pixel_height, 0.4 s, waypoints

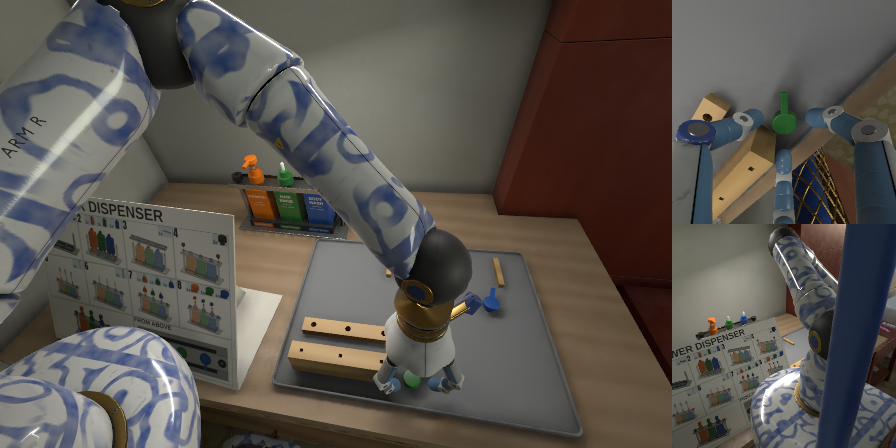R 72 492 189, 0 100 -1, -3 -1 -100, 48, tips 0 -31 147, 28 16 146, -28 16 146. Base. Camera 538, -6 68 73, 100 9 0

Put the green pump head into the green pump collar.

R410376028500499501488t500505500i496497500m505497500 B500500500
